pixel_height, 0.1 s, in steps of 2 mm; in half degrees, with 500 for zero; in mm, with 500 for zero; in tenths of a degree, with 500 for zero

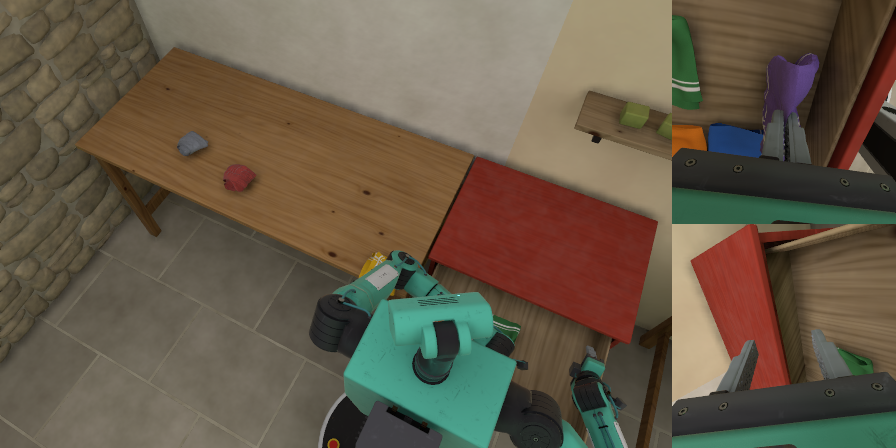R 695 1498 420, 35 65 67, -30 76 -58, 60. L 417 1636 418, -3 100 -7, -46 -8 -88, 3. Base. Camera 2385, -3 85 52, 100 4 0

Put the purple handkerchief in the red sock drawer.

R584358443 L482368371492500504497 B500500500
